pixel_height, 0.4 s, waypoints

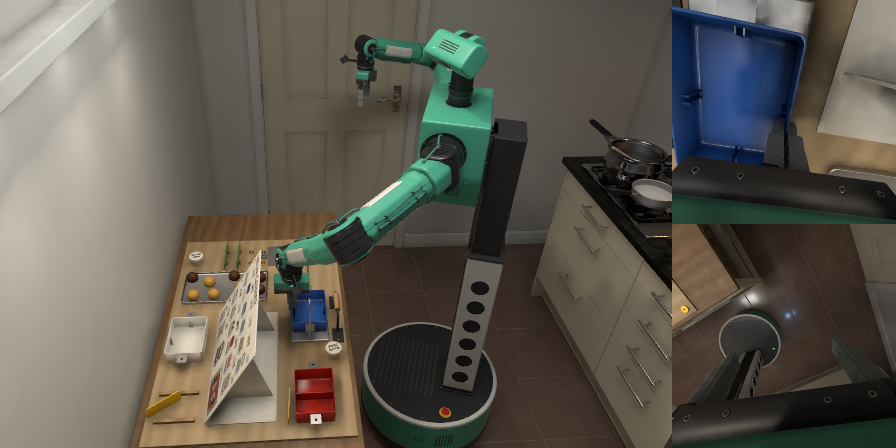R 129 855 2102, 0 100 0, 25 0 97, 110. L -116 1256 1324, 0 100 0, -100 0 -8, 3. Base. Camera 1308, 1 57 82, 100 -2 0

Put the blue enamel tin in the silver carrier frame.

R363097454 L292305051500500500511
